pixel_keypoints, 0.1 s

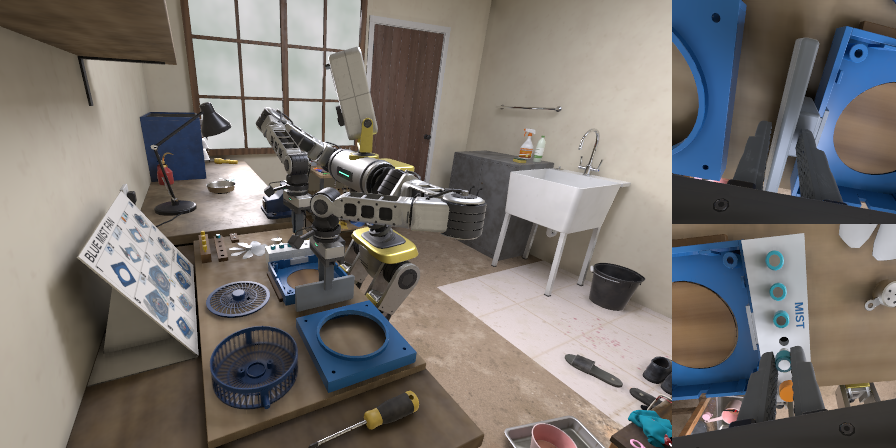R -122 19 1008, -3 93 36, -52 -33 79, 14. L -26 146 804, -2 93 37, -40 -34 85, 24. Base. Camera 514, 3 -93 -36

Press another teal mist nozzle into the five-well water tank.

R461459505462515510460512499 L489520500486578500492591500 B500500500
